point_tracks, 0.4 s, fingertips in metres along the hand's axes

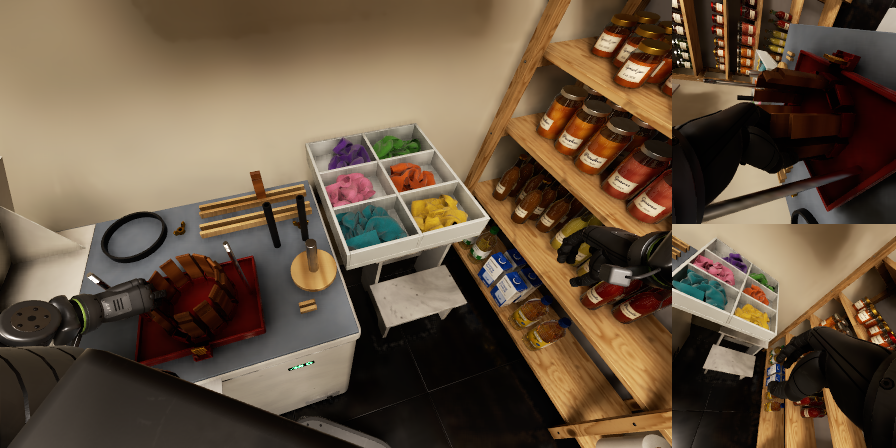R 367 70 472, -1 61 79, 13 -78 61, 26, tips 13 20 105, 19 59 105, 5 59 105, -8 34 56, -18 32 50. L -383 155 630, -16 7 98, -95 25 -17, 9, tips 13 -26 105, 21 -48 106, 6 -48 105, -9 -36 47, -18 -35 43. Base. Head 17 52. Camera 719, 0 -61 -79
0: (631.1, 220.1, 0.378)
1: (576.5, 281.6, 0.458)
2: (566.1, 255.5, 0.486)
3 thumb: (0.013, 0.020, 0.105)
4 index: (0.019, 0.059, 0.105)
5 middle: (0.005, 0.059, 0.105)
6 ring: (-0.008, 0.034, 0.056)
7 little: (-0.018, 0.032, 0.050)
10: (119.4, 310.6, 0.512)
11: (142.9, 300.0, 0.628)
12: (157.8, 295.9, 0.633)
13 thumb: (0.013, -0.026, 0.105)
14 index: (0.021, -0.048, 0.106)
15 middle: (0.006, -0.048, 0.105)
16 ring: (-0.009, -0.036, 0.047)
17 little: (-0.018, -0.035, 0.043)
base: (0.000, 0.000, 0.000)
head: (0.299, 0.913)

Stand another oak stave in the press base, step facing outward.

0: (631.1, 220.1, 0.378)
1: (576.5, 281.6, 0.458)
2: (566.1, 255.4, 0.487)
5 middle: (0.005, 0.058, 0.105)
7 little: (-0.018, 0.033, 0.050)
10: (120.1, 311.0, 0.514)
11: (142.6, 300.7, 0.629)
12: (159.1, 296.1, 0.635)
13 thumb: (0.013, -0.025, 0.105)
14 index: (0.021, -0.050, 0.106)
15 middle: (0.006, -0.049, 0.105)
17 little: (-0.018, -0.034, 0.043)
head: (0.297, 0.913)
